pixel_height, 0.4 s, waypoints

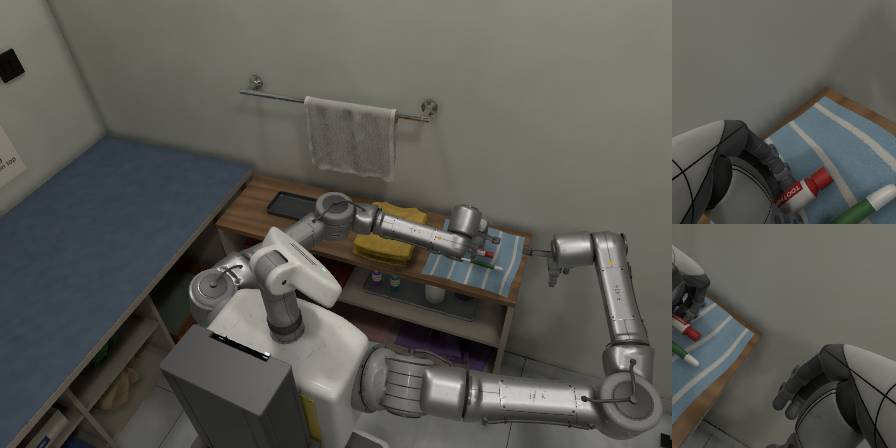R 472 1049 881, 0 100 0, 44 0 90, 34, tips 14 26 134, 25 76 136, 6 76 136, -11 76 131. L 322 1143 1073, 0 100 0, -47 0 -88, 20, tips 16 -32 134, 25 -68 135, 6 -68 135, -11 -66 132. Base. Camera 1161, -6 68 73, 100 9 0

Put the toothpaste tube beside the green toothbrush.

R546274103500500500501t500500500i500500500m500500500r500500500 L466246043500500500514t499506500i500493500m500492500r500490500 B500500500
